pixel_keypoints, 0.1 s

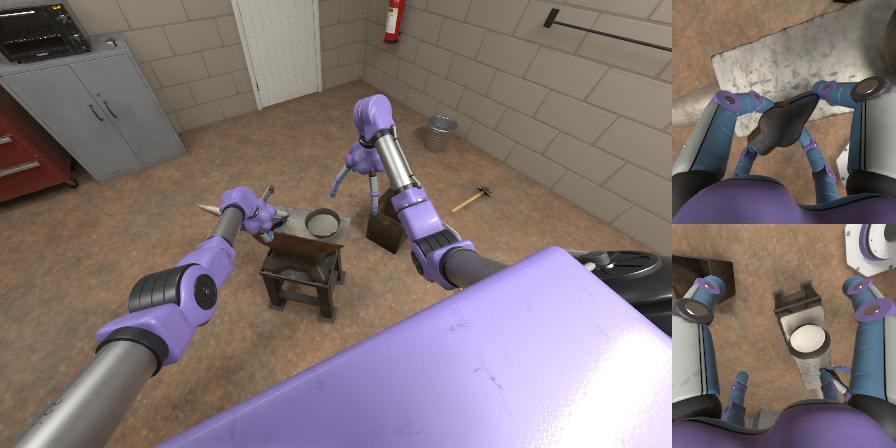R 97 -127 874, 0 62 79, -97 19 -15, 195, tips 0 -110 179, 109 0 179, 0 109 179, -109 0 179. L -275 4 1017, 7 26 96, 96 -29 1, 108, tips 0 65 178, 32 0 176, 1 -62 178, -36 1 177. Camera 823, 0 -62 -79

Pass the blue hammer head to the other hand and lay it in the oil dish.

R530403500 L421487500445493501419506501t500475495i479501490m498538489r528499486
